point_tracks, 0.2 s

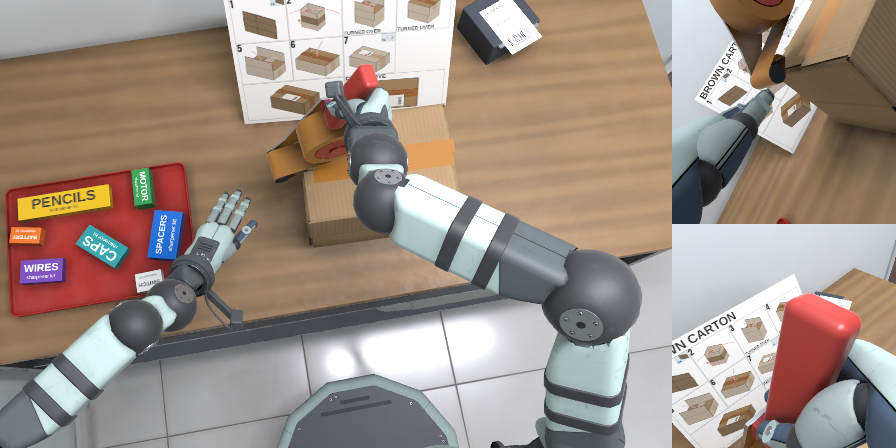R 3 -176 892, -64 -28 71, 74 -48 48, 14, tips 8 26 104, 17 50 104, 3 56 105, -11 52 101. L -176 39 1036, 4 10 99, -29 95 -9, 25, tips 46 -87 63, 23 -121 81, 4 -129 86, -14 -120 84. Base. Camera 1222, 1 -26 -97
0: (398.1, 111.3, 0.807)
1: (328.5, 102.9, 0.884)
2: (346.0, 93.7, 0.900)
3: (0.008, 0.026, 0.104)
4: (0.017, 0.050, 0.104)
5: (0.003, 0.056, 0.105)
6: (-0.011, 0.052, 0.101)
10: (210.3, 241.7, 0.916)
11: (223.2, 260.2, 1.034)
12: (231.6, 233.9, 1.038)
13: (0.046, -0.087, 0.063)
14: (0.023, -0.121, 0.081)
15: (0.004, -0.129, 0.086)
16: (-0.014, -0.120, 0.084)
base: (0.000, 0.000, 0.000)

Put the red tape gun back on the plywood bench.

0: (398.2, 111.3, 0.806)
1: (332.0, 100.8, 0.887)
2: (342.5, 95.3, 0.896)
3: (0.010, 0.051, 0.093)
4: (0.017, 0.042, 0.102)
5: (0.004, 0.040, 0.098)
6: (-0.010, 0.047, 0.100)
10: (210.2, 241.8, 0.917)
11: (223.1, 260.1, 1.034)
12: (231.5, 234.2, 1.038)
13: (0.046, -0.088, 0.062)
14: (0.023, -0.120, 0.082)
15: (0.004, -0.129, 0.085)
16: (-0.015, -0.122, 0.081)
